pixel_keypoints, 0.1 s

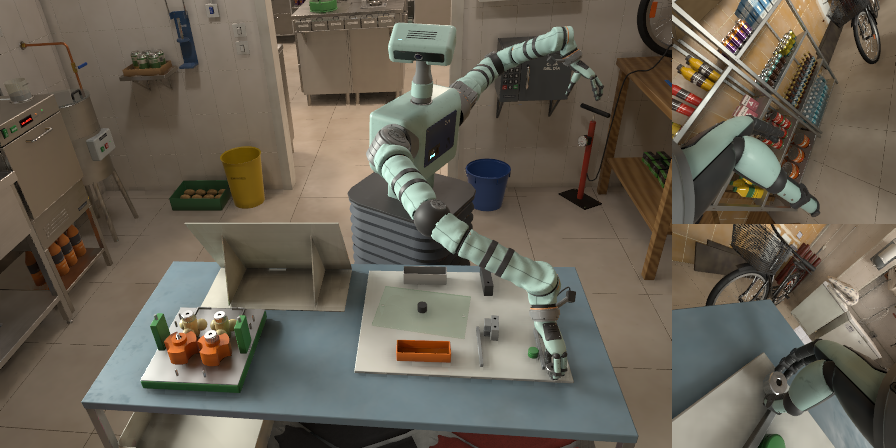R 496 329 1251, 8 84 53, 3 53 -85, 29, tips 13 18 105, 20 59 106, 5 60 105. L 830 -433 1837, 9 85 52, -78 -27 57, 81, tips 13 10 103, 18 -89 104, 3 -89 105. Base. Camera 1003, -9 -85 -53

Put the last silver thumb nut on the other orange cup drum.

R720654500711702497716722503t500504500i500494500m500495500 L749254500t500500500
